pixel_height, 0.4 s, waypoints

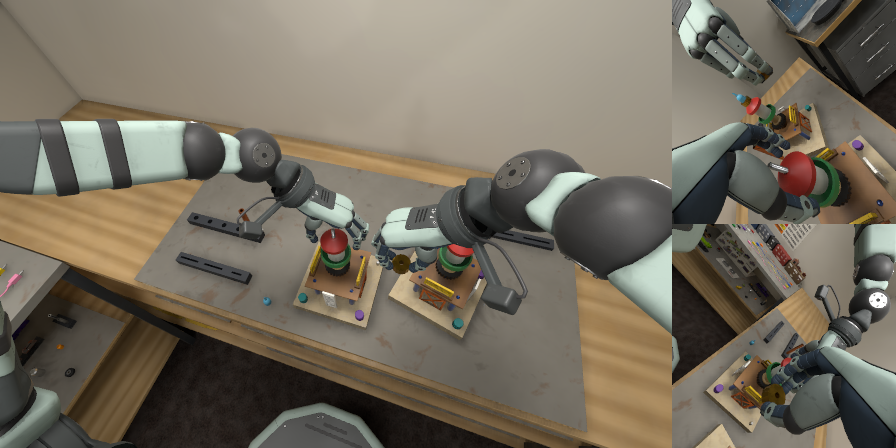R 63 398 195, 0 100 0, -93 0 36, 19, tips 13 23 104, 20 54 105, 4 55 105, -8 36 47. L -33 461 274, 0 100 -2, -99 0 13, 60, tips 12 -3 104, 20 -75 106, 5 -76 105, -8 -34 55. Base. Camera 675, -6 83 55, 100 7 0

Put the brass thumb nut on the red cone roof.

R401262277500500500485t500510497i499495498m500496498r500500500 L333221267500500500499t500500500i500500500m500500500r500500500
